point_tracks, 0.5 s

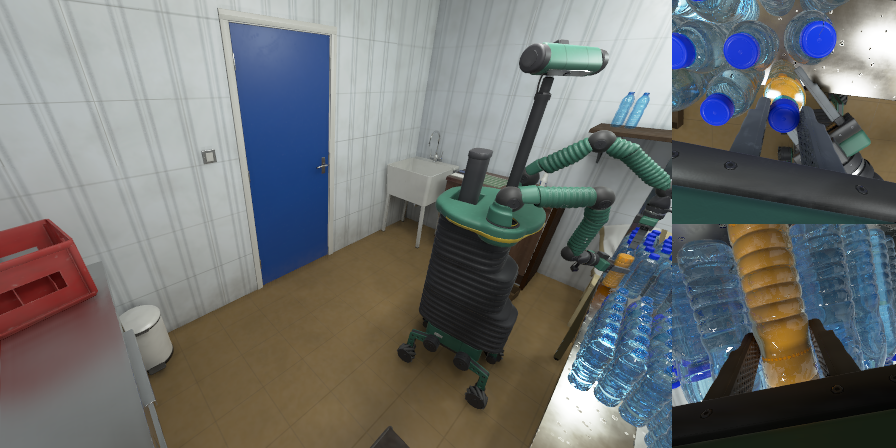R 1342 203 1323, 96 25 9, 4 -47 88, 52. L 1348 93 1264, -3 88 47, -81 26 -53, 30. Base. Camera 891, 2 -88 -47
0: (596.4, 259.9, 1.313)
1: (625.5, 270.7, 1.292)
2: (612.5, 261.3, 1.355)
10: (648.4, 220.1, 1.208)
11: (632.3, 245.3, 1.251)
12: (635.0, 242.0, 1.277)
base: (0.000, 0.000, 0.000)

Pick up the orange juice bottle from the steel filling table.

0: (596.4, 260.0, 1.313)
1: (624.7, 270.3, 1.295)
2: (613.2, 262.0, 1.351)
10: (647.0, 221.8, 1.212)
11: (631.9, 245.9, 1.264)
12: (633.0, 244.5, 1.274)
